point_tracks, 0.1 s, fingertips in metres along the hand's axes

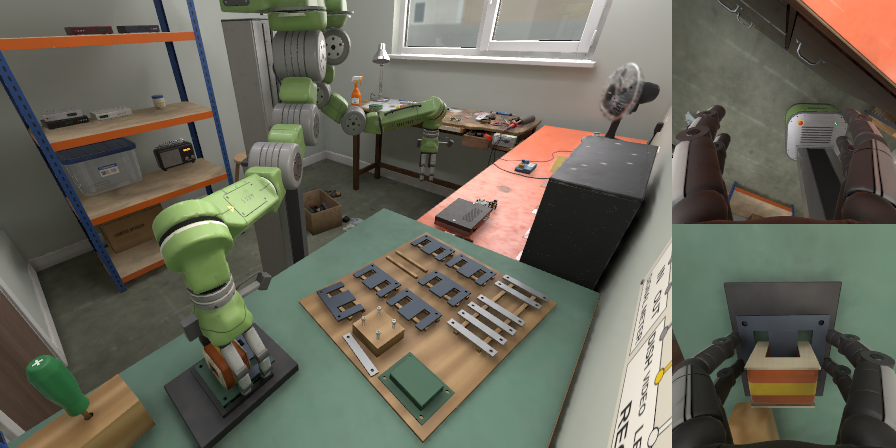R -168 226 527, 3 84 54, 73 35 -58, 91, tips 18 -54 147, 18 53 147, -18 53 147, -18 -54 146. L 380 -223 1325, 3 84 54, -21 53 -82, 126, tips 18 74 147, 18 -74 147, -18 -74 147, -18 74 147. Base. Camera 1378, -3 -84 -54
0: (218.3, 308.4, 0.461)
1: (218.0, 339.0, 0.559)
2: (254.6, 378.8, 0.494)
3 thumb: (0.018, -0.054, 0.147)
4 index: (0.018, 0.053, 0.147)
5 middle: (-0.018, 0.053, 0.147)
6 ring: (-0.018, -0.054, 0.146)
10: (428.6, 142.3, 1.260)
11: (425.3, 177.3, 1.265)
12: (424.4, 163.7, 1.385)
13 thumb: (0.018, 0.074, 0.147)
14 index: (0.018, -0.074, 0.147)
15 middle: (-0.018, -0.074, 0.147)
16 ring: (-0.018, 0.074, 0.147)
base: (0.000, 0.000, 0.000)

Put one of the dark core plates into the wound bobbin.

0: (208.0, 313.5, 0.453)
1: (211.6, 346.5, 0.546)
2: (242.8, 382.2, 0.489)
3 thumb: (0.018, -0.047, 0.147)
4 index: (0.018, 0.040, 0.147)
5 middle: (-0.018, 0.041, 0.147)
6 ring: (-0.018, -0.040, 0.147)
10: (428.6, 142.3, 1.261)
11: (425.3, 177.3, 1.265)
12: (424.4, 163.7, 1.385)
